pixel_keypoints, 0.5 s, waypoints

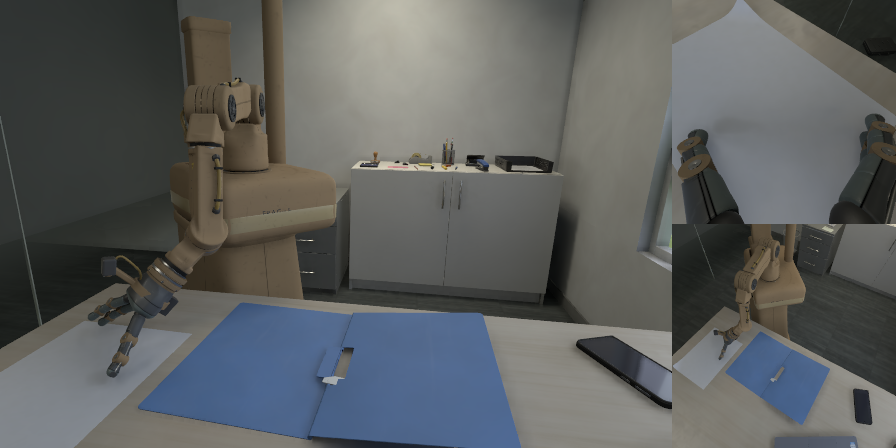R -357 185 612, -63 74 -22, -58 -26 77, 106, tips 0 -81 111, 10 80 112, -10 80 112. Camera 1107, 1 -97 -26

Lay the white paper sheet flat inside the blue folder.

R325598505t500500500i500500500m500500500
